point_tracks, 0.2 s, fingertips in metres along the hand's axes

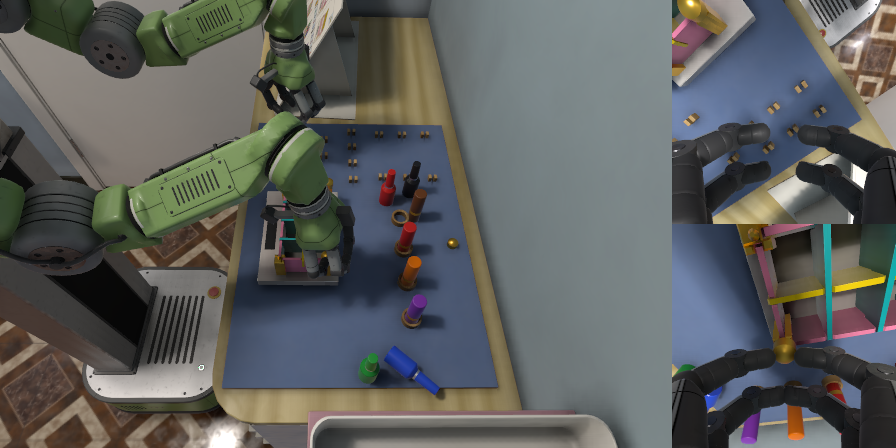R 4 58 690, 25 58 77, 18 -81 55, 14, tips 18 -14 131, 18 16 131, -18 6 130, -18 -6 130. L -88 -224 835, -2 55 83, -77 -54 34, 21, tips 18 18 130, 18 -19 131, -18 -19 131, -18 19 131. Base. Camera 1570, 2 -55 -83
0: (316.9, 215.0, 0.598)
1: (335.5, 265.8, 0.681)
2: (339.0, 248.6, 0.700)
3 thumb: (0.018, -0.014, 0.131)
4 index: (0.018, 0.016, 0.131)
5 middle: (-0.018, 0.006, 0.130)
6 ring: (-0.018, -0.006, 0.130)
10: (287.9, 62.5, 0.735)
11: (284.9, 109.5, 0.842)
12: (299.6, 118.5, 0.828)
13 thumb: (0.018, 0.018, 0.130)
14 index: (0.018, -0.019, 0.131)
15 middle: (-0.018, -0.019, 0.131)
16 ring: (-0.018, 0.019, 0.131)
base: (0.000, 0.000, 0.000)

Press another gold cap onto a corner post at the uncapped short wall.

0: (316.4, 220.2, 0.610)
1: (335.2, 265.9, 0.697)
2: (337.2, 256.0, 0.708)
3 thumb: (0.018, 0.005, 0.117)
4 index: (0.018, -0.012, 0.111)
5 middle: (-0.018, -0.020, 0.110)
6 ring: (-0.018, 0.020, 0.110)
10: (288.3, 62.5, 0.735)
11: (285.1, 109.5, 0.842)
12: (299.9, 118.6, 0.828)
14 index: (0.018, -0.020, 0.131)
15 middle: (-0.018, -0.018, 0.131)
